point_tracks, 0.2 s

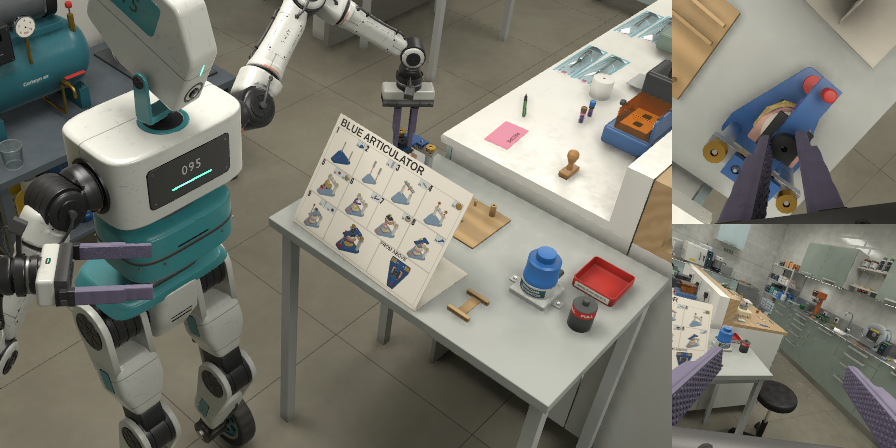R -317 77 1399, 98 -3 22, 21 45 -87, 128. L 175 -220 2225, -4 77 64, -100 1 -8, 25. Base. Camera 2218, 5 -77 -64
0: (68.6, 272.3, 1.373)
1: (143.7, 248.2, 1.463)
2: (144.5, 292.5, 1.334)
10: (405.9, 100.7, 2.148)
11: (393.0, 139.8, 2.223)
12: (409.9, 139.8, 2.227)
base: (0.000, 0.000, 0.000)

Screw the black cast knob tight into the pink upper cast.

0: (69.6, 271.7, 1.373)
1: (144.7, 247.9, 1.464)
2: (145.6, 292.0, 1.335)
10: (406.3, 102.5, 2.153)
11: (398.1, 140.3, 2.233)
12: (405.4, 142.3, 2.228)
